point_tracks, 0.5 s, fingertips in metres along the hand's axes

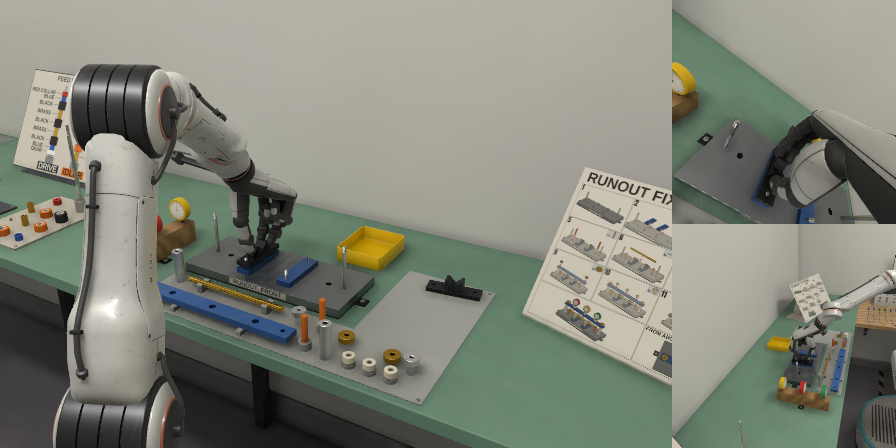R -163 37 1345, -2 91 42, 51 -36 78, 30, tips 21 41 176, 34 92 178, 9 92 178, -14 60 79, -31 60 72. Base. Camera 651, 0 -91 -42
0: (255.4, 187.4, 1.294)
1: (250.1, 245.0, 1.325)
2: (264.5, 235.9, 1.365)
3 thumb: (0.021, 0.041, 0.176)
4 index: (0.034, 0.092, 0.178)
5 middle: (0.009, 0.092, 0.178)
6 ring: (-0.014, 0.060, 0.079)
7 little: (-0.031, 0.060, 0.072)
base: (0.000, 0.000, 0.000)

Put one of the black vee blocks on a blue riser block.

0: (255.6, 191.1, 1.297)
1: (252.3, 247.2, 1.334)
2: (262.8, 240.5, 1.363)
3 thumb: (0.021, 0.043, 0.176)
4 index: (0.034, 0.090, 0.178)
5 middle: (0.009, 0.091, 0.177)
6 ring: (-0.015, 0.060, 0.080)
